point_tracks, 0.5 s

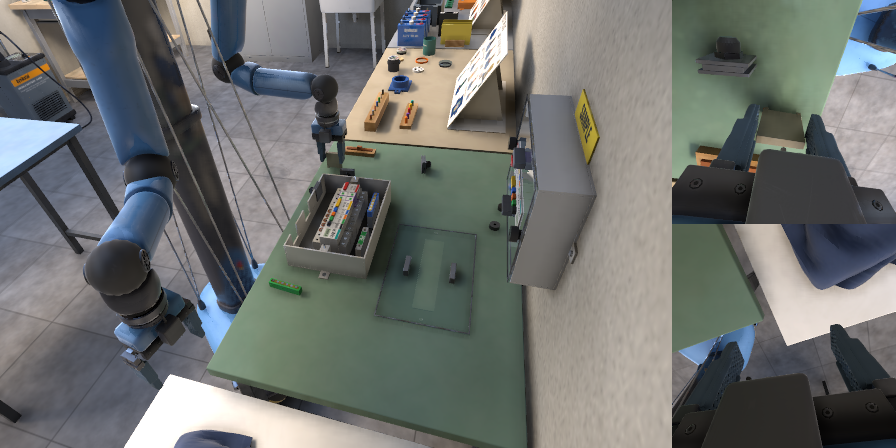R -274 223 695, 8 74 67, -45 63 -64, 94. L -12 -207 1263, 9 74 67, -95 -14 28, 51. Base. Camera 738, -8 -74 -67
0: (147.0, 311.8, 0.615)
1: (196.9, 327.1, 0.731)
2: (150.0, 382.6, 0.659)
10: (327.4, 121.5, 1.183)
11: (320.5, 155.4, 1.273)
12: (342.3, 157.5, 1.253)
base: (0.000, 0.000, 0.000)

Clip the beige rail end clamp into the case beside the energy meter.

0: (147.1, 311.9, 0.615)
1: (196.9, 327.1, 0.731)
2: (150.0, 382.7, 0.659)
10: (326.6, 114.9, 1.168)
11: (322.0, 149.8, 1.256)
12: (339.3, 151.4, 1.241)
